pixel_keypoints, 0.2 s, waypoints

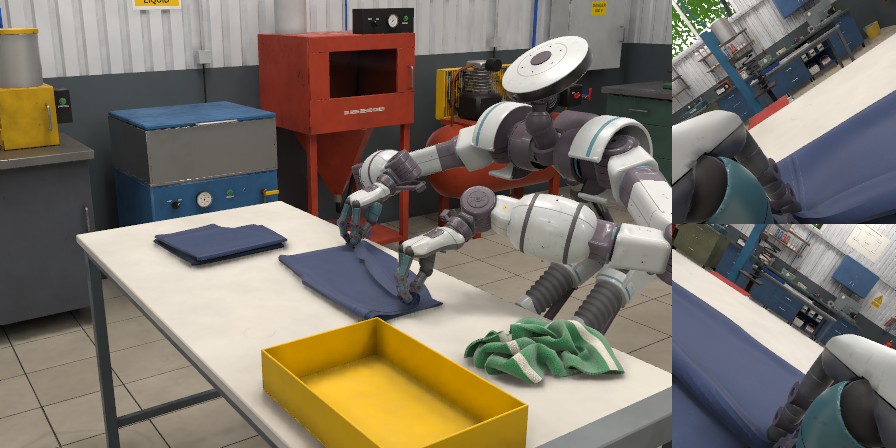R 51 40 2042, -27 96 9, -80 -17 -57, 0, tips 19 48 152, 30 64 155, 4 63 154. L 160 154 1653, -27 96 10, 80 17 57, 0, tips 23 -45 153, 30 -64 155, 11 -62 155. Base. Camera 658, -1 -96 -29

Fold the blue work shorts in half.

R529457500521520501516518501t507534484i498473487m503489493 L586525501576602502568600500t503463483i498528487m497513493 B500500500
